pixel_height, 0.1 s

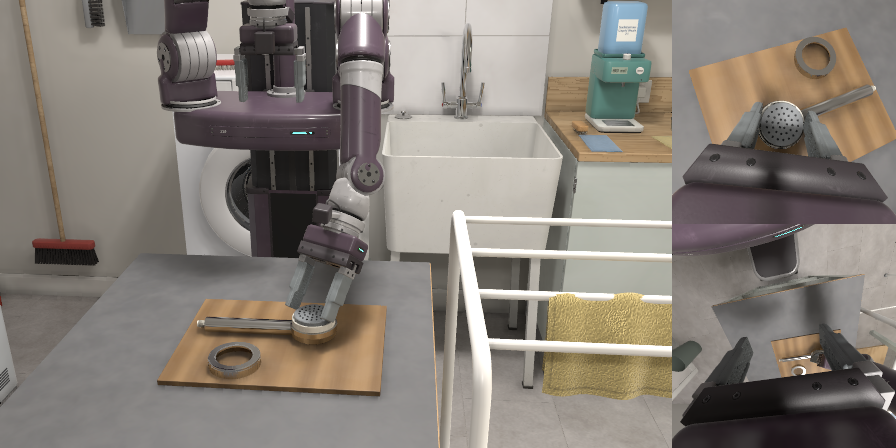R -121 238 1246, 0 100 0, 99 0 -11, 94. L -45 513 945, -36 80 -48, -81 -1 59, 59. Base. Camera 574, 0 37 93, 100 1 0

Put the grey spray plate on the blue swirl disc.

R271094336500500500500 L311306062500501500492 B500500500
